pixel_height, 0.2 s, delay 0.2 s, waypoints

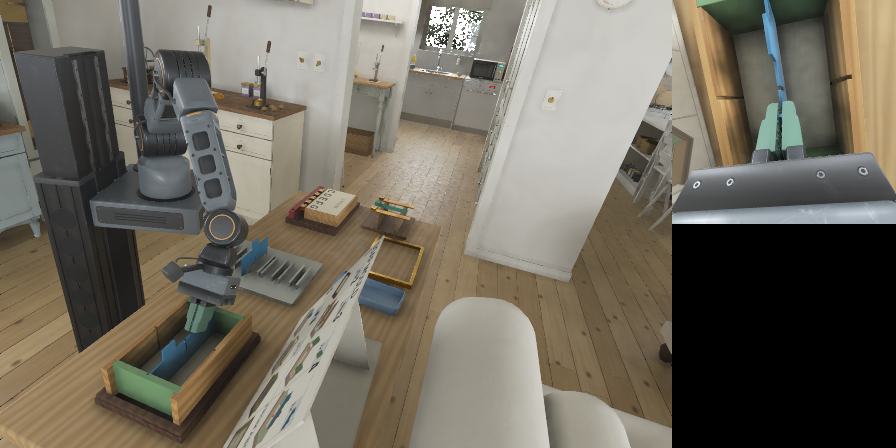R -203 531 563, -19 84 -52, -94 0 33, 3. Base. Camera 615, 5 46 89, 99 -11 0

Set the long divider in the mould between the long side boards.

R196325079500501499497 B500500500
